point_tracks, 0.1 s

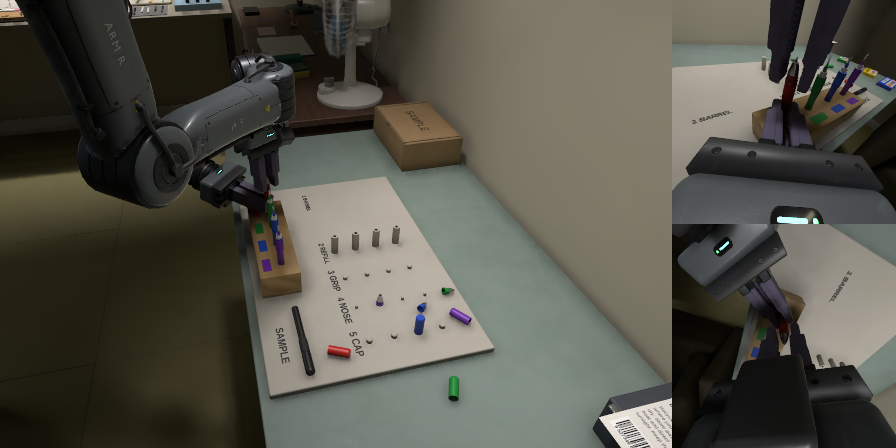R -136 -83 943, 0 80 60, 68 -44 58, 20. L -144 -43 977, 89 40 -20, -41 54 -73, 11. Base. Camera 1409, 0 -80 -60
0: (259.4, 123.1, 0.871)
1: (257.3, 184.1, 0.931)
2: (272.9, 176.2, 0.954)
10: (213.1, 178.5, 1.000)
11: (259.4, 205.4, 0.966)
12: (267.3, 197.6, 0.988)
base: (0.000, 0.000, 0.000)

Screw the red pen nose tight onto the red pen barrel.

0: (260.1, 123.1, 0.870)
1: (260.0, 182.9, 0.934)
2: (270.4, 177.3, 0.951)
10: (213.1, 178.5, 1.000)
11: (260.8, 204.1, 0.969)
12: (265.9, 199.0, 0.984)
base: (0.000, 0.000, 0.001)
